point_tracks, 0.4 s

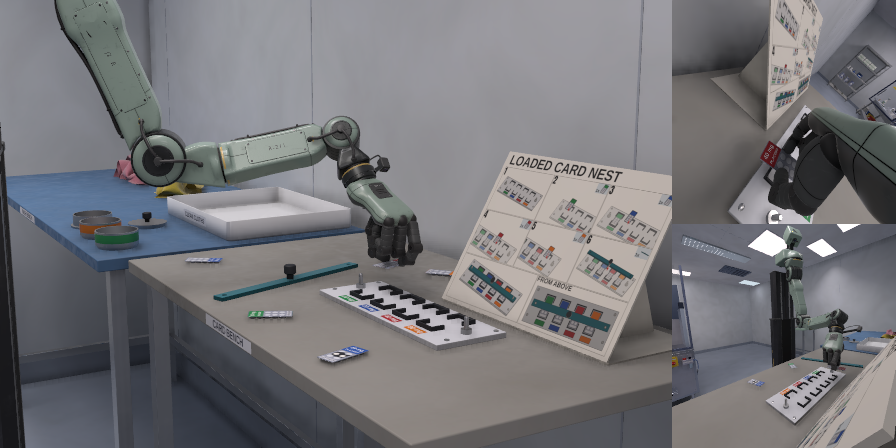R 106 78 1818, 2 98 18, 62 13 -77, 15, tips 22 32 129, 23 79 130, 8 53 78, -13 51 69. Base. Camera 1326, -1 -98 -19
0: (391.5, 201.1, 1.796)
1: (385.7, 263.3, 1.831)
2: (398.2, 266.5, 1.805)
3: (0.022, 0.032, 0.129)
4: (0.023, 0.079, 0.130)
5: (0.008, 0.053, 0.078)
6: (-0.013, 0.051, 0.069)
base: (0.000, 0.000, 0.000)

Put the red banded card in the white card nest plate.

0: (410.6, 212.7, 1.690)
1: (407.8, 279.4, 1.719)
2: (414.5, 281.6, 1.702)
3: (0.022, 0.034, 0.128)
4: (0.023, 0.075, 0.129)
5: (0.008, 0.054, 0.078)
6: (-0.014, 0.050, 0.069)
